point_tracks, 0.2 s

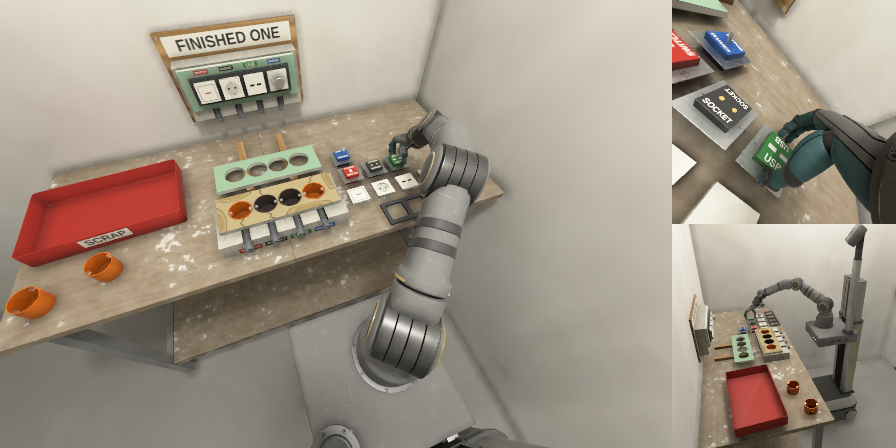R 208 -223 886, 0 57 82, -33 -77 54, 54, tips 13 6 105, 20 72 106, 6 72 105. Base. Camera 642, 0 -57 -82
0: (404.1, 126.0, 0.787)
1: (401.7, 164.2, 0.866)
2: (391.6, 150.2, 0.906)
3: (0.013, 0.006, 0.105)
4: (0.020, 0.072, 0.106)
5: (0.006, 0.072, 0.105)
base: (0.000, 0.000, 0.000)

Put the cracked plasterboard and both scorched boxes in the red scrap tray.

0: (408.4, 114.3, 0.749)
1: (405.4, 155.4, 0.828)
2: (394.7, 141.1, 0.867)
4: (0.020, 0.073, 0.106)
